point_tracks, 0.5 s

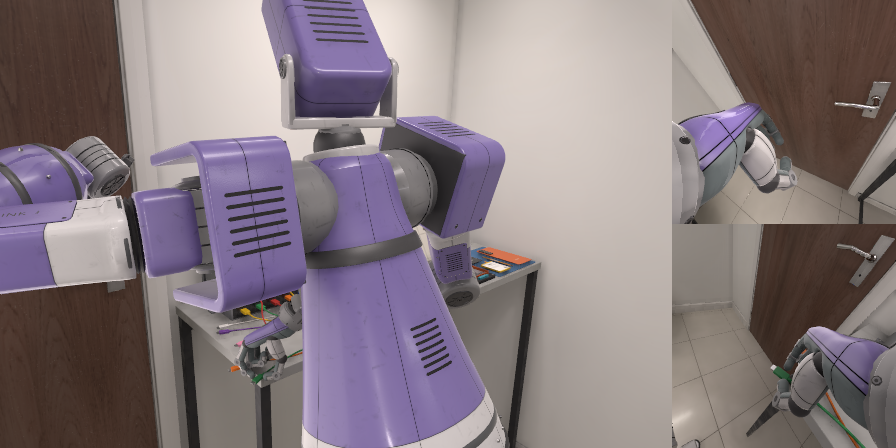R -156 321 1014, -6 100 4, -96 -6 26, 8, tips 17 30 106, 18 63 108, 7 44 67, -10 42 59. L -441 66 842, 2 81 58, 100 3 -8, 12, tips 18 -28 106, 18 -66 108, 6 -44 74, -10 -40 66. Base. Camera 1428, 1 -96 -27
0: (261.6, 321.6, 1.010)
1: (264.9, 380.7, 1.010)
2: (252.2, 378.7, 1.018)
3: (0.017, 0.030, 0.106)
4: (0.018, 0.063, 0.108)
5: (0.007, 0.044, 0.067)
6: (-0.010, 0.042, 0.059)
10: (50.1, 203.1, 0.772)
11: (84.5, 262.5, 0.841)
12: (66.5, 261.7, 0.843)
13: (0.018, -0.028, 0.106)
14: (0.018, -0.066, 0.108)
15: (0.006, -0.044, 0.074)
16: (-0.010, -0.040, 0.066)
base: (0.000, 0.000, 0.000)

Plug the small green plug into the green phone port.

0: (262.0, 322.9, 1.012)
1: (265.2, 381.8, 1.013)
2: (252.9, 379.8, 1.020)
3: (0.017, 0.031, 0.106)
4: (0.017, 0.063, 0.108)
5: (0.007, 0.044, 0.074)
6: (-0.010, 0.040, 0.065)
10: (50.1, 203.2, 0.772)
11: (84.6, 262.5, 0.841)
12: (66.4, 261.8, 0.843)
13: (0.018, -0.027, 0.107)
14: (0.018, -0.066, 0.107)
